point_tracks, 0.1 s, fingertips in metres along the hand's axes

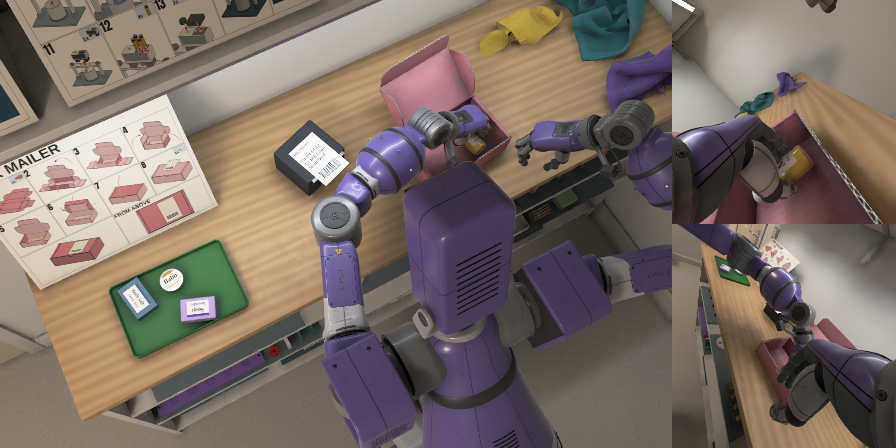R 415 -128 1338, -1 36 93, -93 -35 12, 31, tips 15 24 124, 23 70 125, 6 70 125, -10 40 67. L 314 -200 1518, 16 25 96, -80 59 -2, 30, tips 15 -24 124, 24 -70 125, 7 -68 124, -10 -44 55. Base. Camera 1367, 1 -36 -93
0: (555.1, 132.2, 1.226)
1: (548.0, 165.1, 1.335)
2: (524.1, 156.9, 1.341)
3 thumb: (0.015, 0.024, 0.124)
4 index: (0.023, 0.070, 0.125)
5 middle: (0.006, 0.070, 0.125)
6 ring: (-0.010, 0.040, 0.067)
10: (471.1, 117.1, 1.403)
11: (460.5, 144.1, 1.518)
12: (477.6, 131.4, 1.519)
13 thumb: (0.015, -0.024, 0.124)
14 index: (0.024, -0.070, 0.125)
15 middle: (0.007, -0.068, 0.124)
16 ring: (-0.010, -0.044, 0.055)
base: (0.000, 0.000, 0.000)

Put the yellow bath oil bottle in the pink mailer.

0: (555.1, 132.2, 1.226)
1: (548.1, 165.1, 1.335)
2: (524.1, 156.9, 1.341)
5 middle: (0.006, 0.069, 0.125)
10: (471.2, 117.1, 1.403)
11: (462.8, 142.5, 1.518)
12: (475.6, 133.1, 1.518)
13 thumb: (0.015, -0.023, 0.124)
14 index: (0.024, -0.071, 0.125)
15 middle: (0.007, -0.069, 0.124)
